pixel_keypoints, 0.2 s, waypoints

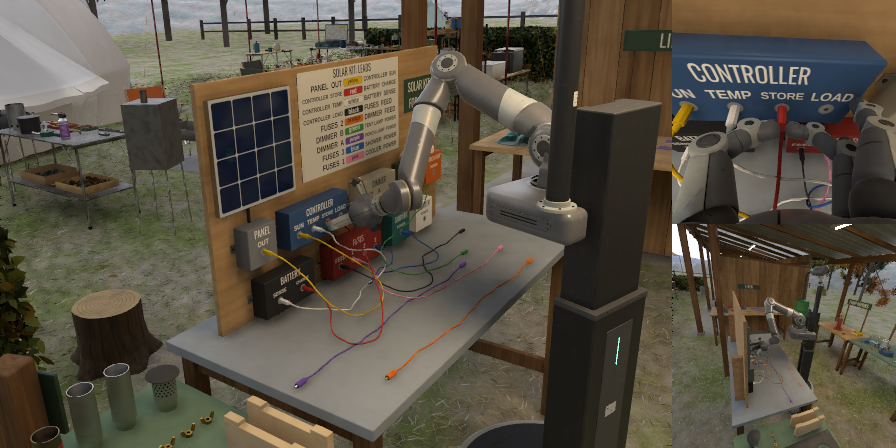R 2 -3 1903, -68 27 68, 62 -28 73, 5, tips 0 -17 159, 30 95 177, 0 11 161, -30 95 176. Base. Camera 851, -4 -94 -33

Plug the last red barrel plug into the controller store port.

R527479501496499499503494503t500497500i500500500m500503500r500500500 B500500500
